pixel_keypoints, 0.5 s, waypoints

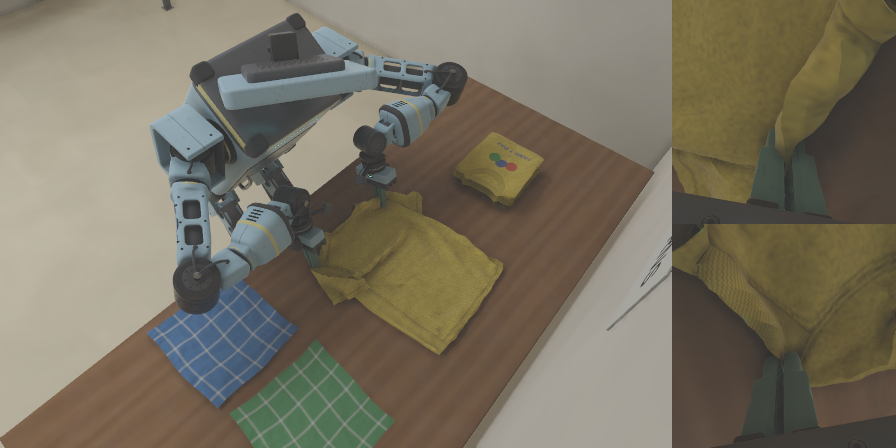R -60 102 1315, 23 76 61, 70 30 -64, 2. L 135 -66 1454, 21 77 61, -71 -31 63, 3. Base. Camera 1903, 4 -61 -79

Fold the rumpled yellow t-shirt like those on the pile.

R466504498472550503483558493 L538414498538461503550467494
